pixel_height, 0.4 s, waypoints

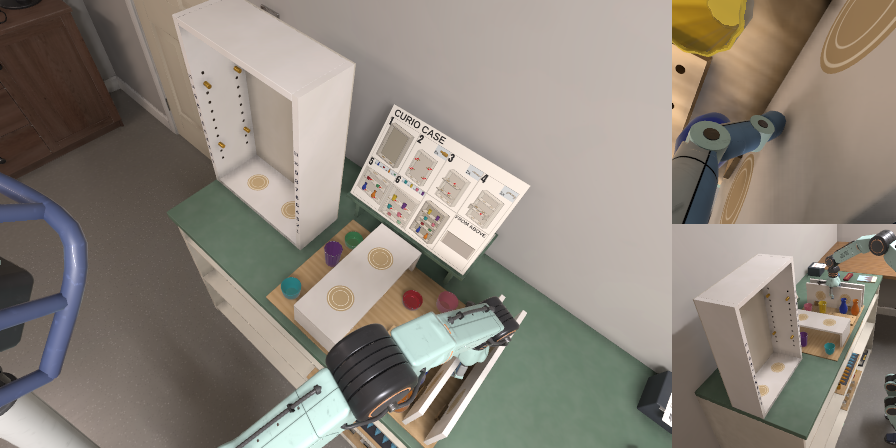R 362 979 291, 0 100 0, 74 0 -67, 24, tips 0 -7 145, 22 15 148, -22 15 147. Base. Camera 1071, 5 82 57, 100 -7 0

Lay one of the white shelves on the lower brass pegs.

R455355107500500500485t500517490i496484496m505483495 B500500500
